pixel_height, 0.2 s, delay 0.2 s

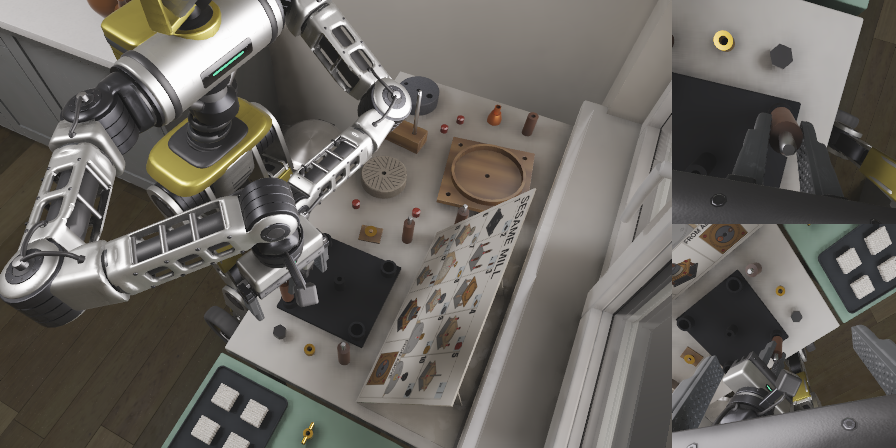R -95 717 341, 0 100 0, -76 0 -65, 110. L -131 929 449, -12 96 -24, -90 0 44, 23. Base. Camera 1033, -3 85 53, 100 3 0

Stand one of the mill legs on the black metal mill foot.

R289286316 L286283092500500500479 B500500500
